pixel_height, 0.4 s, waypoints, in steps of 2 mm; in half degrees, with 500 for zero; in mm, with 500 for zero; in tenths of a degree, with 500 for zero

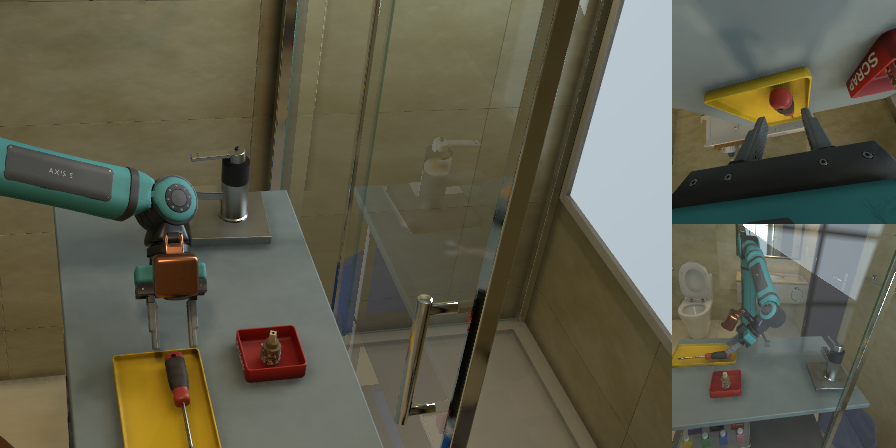R -130 1196 1316, 17 66 -73, 97 0 23, 47. Base. Camera 2104, 6 58 81, 99 -11 0

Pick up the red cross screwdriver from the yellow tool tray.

R174350448500498500500 B500500500
